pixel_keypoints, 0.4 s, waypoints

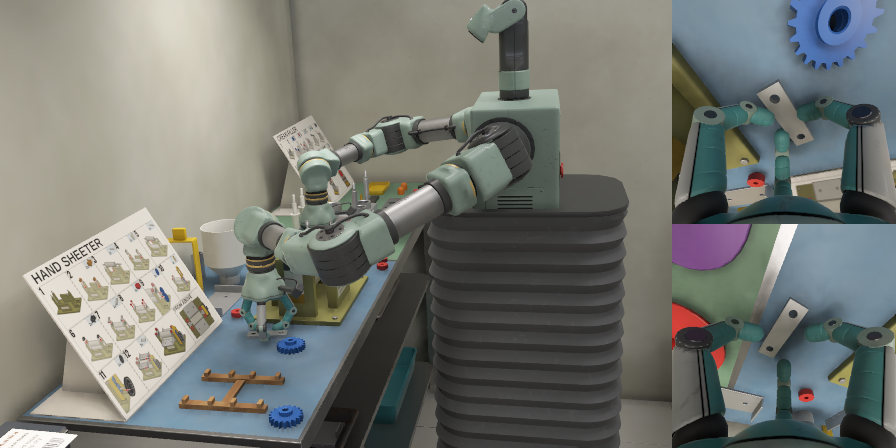R -38 87 2026, 7 96 28, -33 29 -90, 49, tips 0 -33 133, 28 16 133, -28 16 133. L -143 235 1623, 7 96 28, -7 29 -96, 26, tips 0 24 132, 15 -12 131, -15 -12 131. Base. Camera 669, -7 -96 -28

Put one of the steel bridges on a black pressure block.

R481482500488542498481553502t500500499i500500500m500500500 L425578498430662503432654494t500494497i499506498m502506498 B500500500
